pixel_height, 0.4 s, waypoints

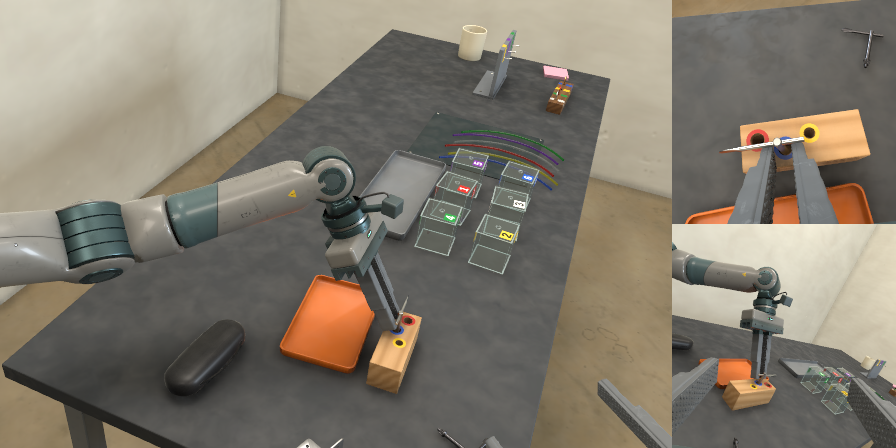R 281 559 455, -36 7 93, 88 -31 36, 128. L 150 723 778, 45 87 -19, -34 -3 -94, 17. Camera 791, 5 58 82, 100 -9 0

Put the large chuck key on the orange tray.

R553422233500500500500 L389317067499500499495
